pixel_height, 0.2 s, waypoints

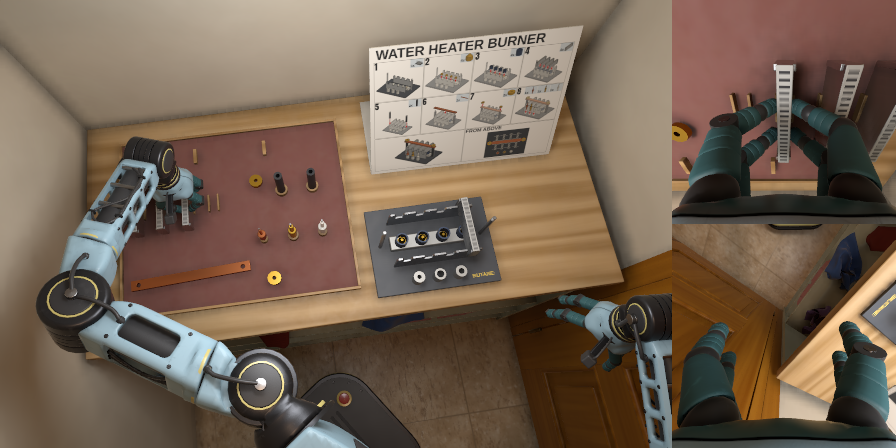R 462 942 88, 0 100 0, -68 0 73, 112, tips 19 -66 131, 19 66 131, -19 66 131, -19 -66 131. L -329 1029 380, 0 100 0, -99 0 -13, 8, tips 18 12 130, 19 -12 130, -19 -12 130, -19 12 130. Base. Camera 1077, 0 95 30, 100 0 0

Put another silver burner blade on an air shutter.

R585331135500500500500 L182197065500500500492t500482491i500529482m500530481r500470481 B500500500
